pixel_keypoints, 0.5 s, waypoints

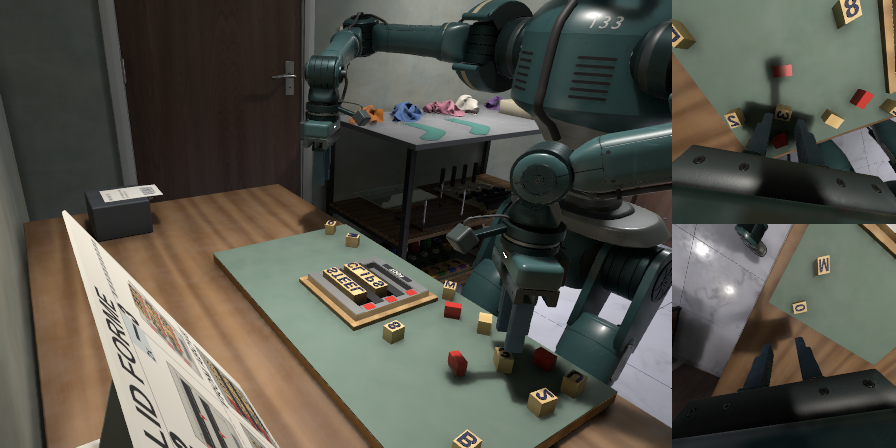R -30 -99 995, -3 92 39, -23 38 -90, 32. L 219 136 600, -4 92 39, 8 -38 92, 32. Base. Camera 423, 4 -92 -39

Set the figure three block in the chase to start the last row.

R486342500488423500482434500 L688549507
